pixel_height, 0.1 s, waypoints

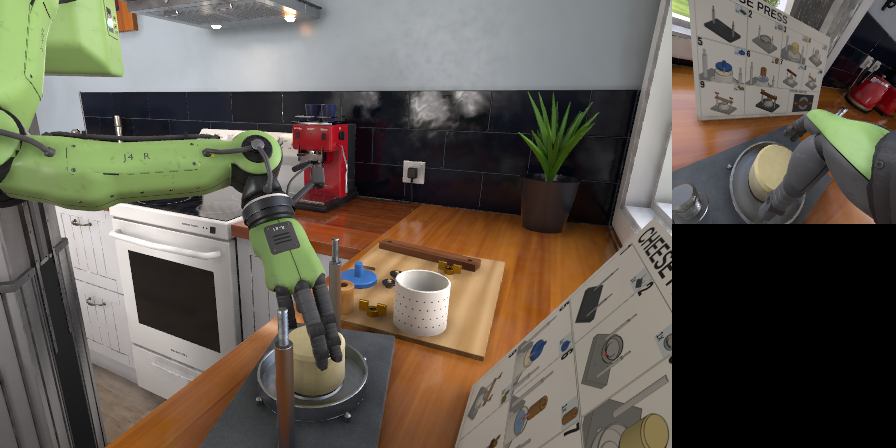R -26 266 436, 16 99 6, 33 0 -94, 96, tips 15 -13 123, 24 106 124, 6 106 126, -10 40 66. Base. Camera 373, 0 29 96, 100 -1 0

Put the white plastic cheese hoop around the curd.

R338277170489485511500t500500500i500500500m500500500r500500500 B500500500
